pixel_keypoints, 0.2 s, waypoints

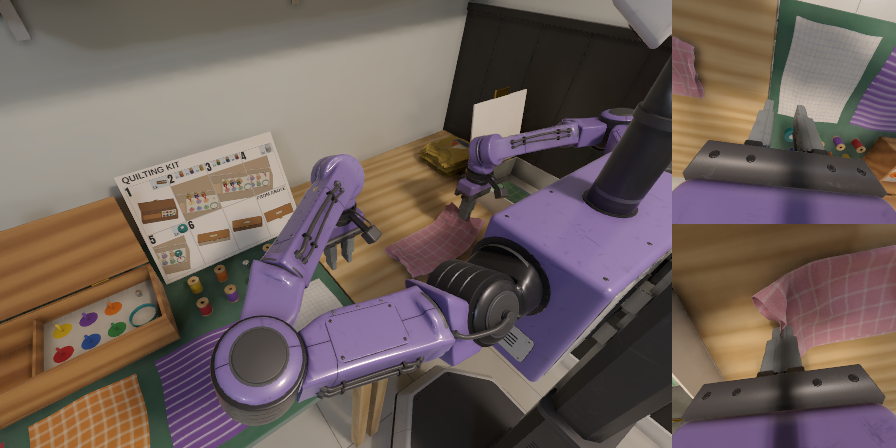R 384 -31 993, -3 76 65, -83 34 -44, 2. L 7 74 719, 2 74 67, -84 37 -38, 29. Base. Camera 717, -2 -74 -67

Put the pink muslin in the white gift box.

R648410479637461480632465480 L501487500493557500511543500 B500500500
